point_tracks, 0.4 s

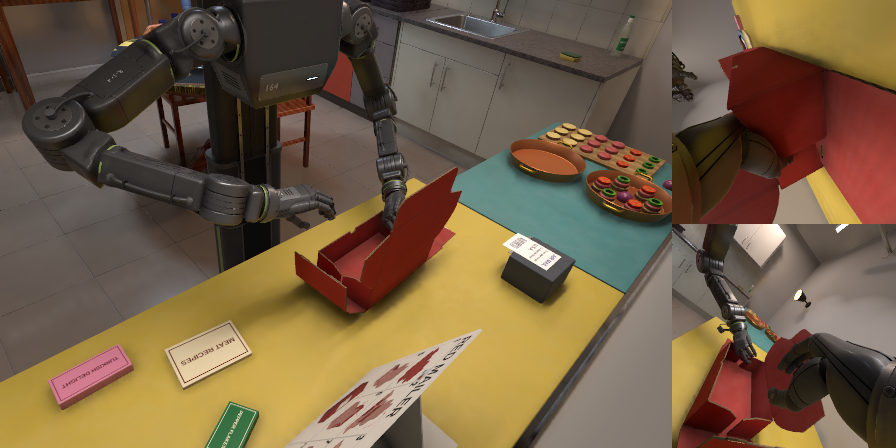R -43 -11 840, 38 55 75, 78 -63 7, 27, tips 13 21 104, 17 59 104, 3 63 105, -11 65 103, -23 67 92. L 181 34 1081, 61 77 -17, 69 -41 59, 0, tips 12 -37 102, 19 -47 107, 8 -46 106, -8 -27 96, -23 -40 92. Base. Camera 718, 8 -79 -61
0: (283.9, 178.7, 0.750)
1: (303.1, 225.1, 0.838)
2: (322.3, 209.8, 0.842)
3: (0.013, 0.021, 0.104)
4: (0.017, 0.059, 0.104)
5: (0.003, 0.063, 0.105)
6: (-0.011, 0.065, 0.103)
7: (-0.023, 0.067, 0.092)
10: (377.5, 199.7, 1.102)
11: (410.1, 234.8, 1.087)
12: (405.3, 238.3, 1.076)
13: (0.012, -0.037, 0.102)
14: (0.019, -0.047, 0.107)
15: (0.008, -0.046, 0.106)
16: (-0.008, -0.027, 0.096)
17: (-0.023, -0.040, 0.092)
base: (0.000, 0.000, 0.000)

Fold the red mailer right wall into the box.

0: (263.7, 235.8, 0.708)
1: (278.6, 282.2, 0.794)
2: (303.3, 262.9, 0.804)
3: (0.012, 0.014, 0.105)
4: (0.017, 0.064, 0.105)
5: (0.003, 0.064, 0.105)
7: (-0.023, 0.066, 0.092)
10: (376.0, 202.2, 1.106)
11: (409.0, 236.7, 1.092)
12: (404.3, 240.2, 1.080)
13: (0.017, -0.063, 0.086)
14: (0.015, -0.022, 0.094)
15: (0.004, -0.034, 0.100)
16: (-0.009, -0.035, 0.100)
